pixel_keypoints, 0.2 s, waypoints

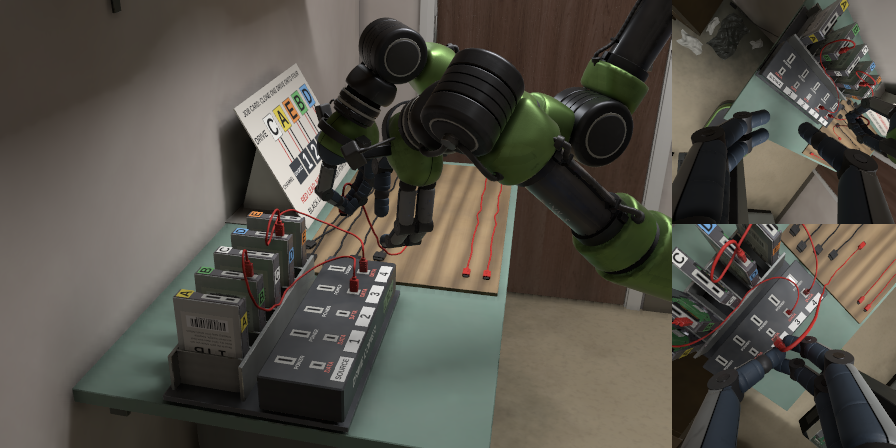R 19 -32 1074, 2 75 66, 84 -38 39, 0, tips 0 -7 143, 12 7 147, -12 -7 142. L 64 -4 867, -17 70 69, -30 -71 64, 31, tips 0 25 146, 12 -24 147, -12 -24 147. Base. Camera 690, -2 -90 -43

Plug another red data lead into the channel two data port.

R507433514504531514516523514t500530480i500464475m500481486 L577376500544469501561519498t500500500i500500500m500500500 B500500500
